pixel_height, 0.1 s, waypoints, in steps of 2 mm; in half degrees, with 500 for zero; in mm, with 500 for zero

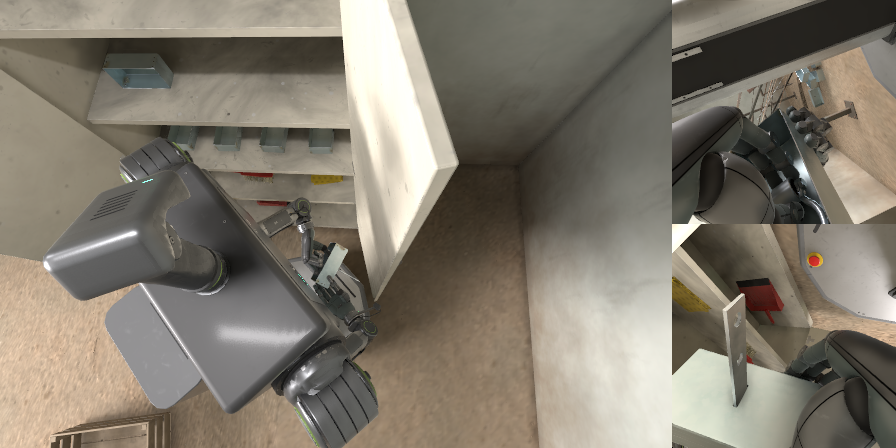R -142 1309 157, -52 -39 76, -35 91 23, 85, tips 18 6 149, 25 108 149, 5 109 149, -15 110 145, -33 107 130. L -126 1305 203, 81 33 -49, 52 -3 85, 19, tips 18 -38 148, 29 -75 149, 7 -76 149, -12 -51 67, -26 -50 61. Camera 1994, -8 96 27, 100 8 0

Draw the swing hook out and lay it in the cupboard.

R326277342500500499485t499533497i500480500m500490499r501494500l500500501 L326262347500500500485t504468487i497518494m499516493r499499500l500500500
